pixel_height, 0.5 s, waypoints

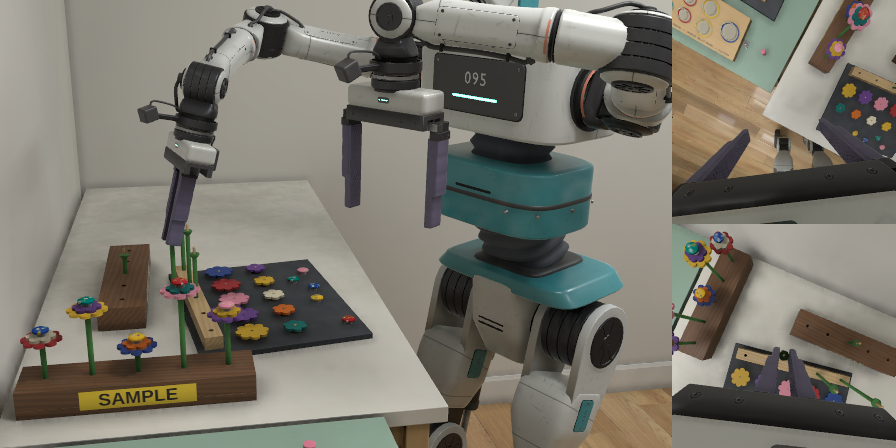R -269 436 1296, -23 97 -11, -43 0 90, 17. L 79 320 1085, 0 100 0, -75 0 66, 128. Camera 602, 0 30 95, 100 -1 0

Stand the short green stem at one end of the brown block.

R119237154500500501493 L390207281
